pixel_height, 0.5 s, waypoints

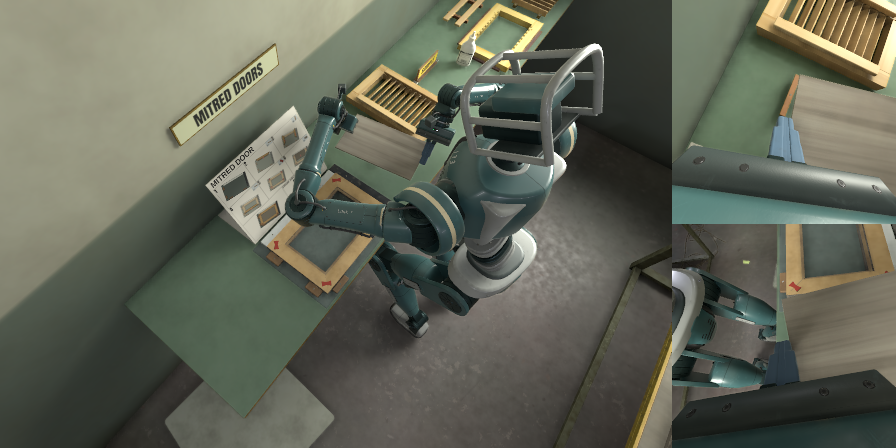R 294 1001 723, -27 79 -55, -88 2 47, 0. L 41 1001 861, 22 87 45, 88 1 -47, 0. Base. Camera 1131, 1 90 44, 100 -1 0

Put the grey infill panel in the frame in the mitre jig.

R422159131501501501501 L345125131499501499501 B492469591
